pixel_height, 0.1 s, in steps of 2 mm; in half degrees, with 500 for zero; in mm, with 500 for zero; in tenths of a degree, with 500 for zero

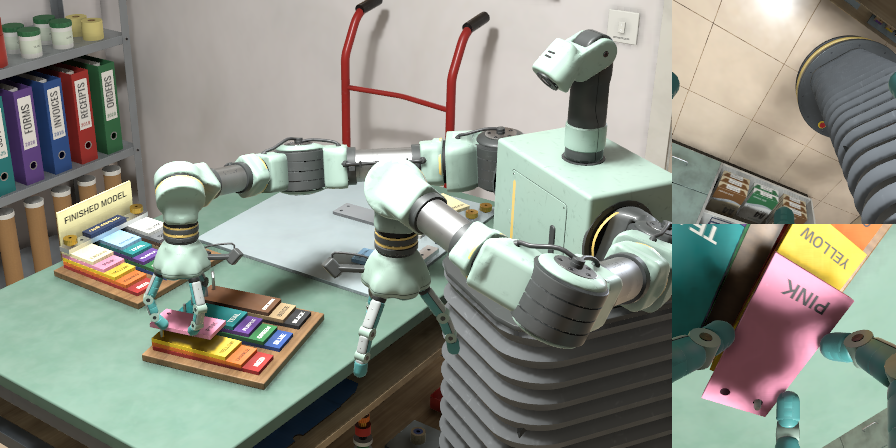R -273 919 1559, -3 100 -9, -38 -10 -92, 60, tips 0 -45 147, 28 20 146, -28 20 146. L 75 791 1274, 0 100 0, -38 0 93, 142, tips 0 82 147, 71 -41 147, -71 -41 147. Base. Camera 1840, -1 43 90, 100 1 0

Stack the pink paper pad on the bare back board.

R184326453500500500485t500506500i500496500m500496500 L394341525 B500500500
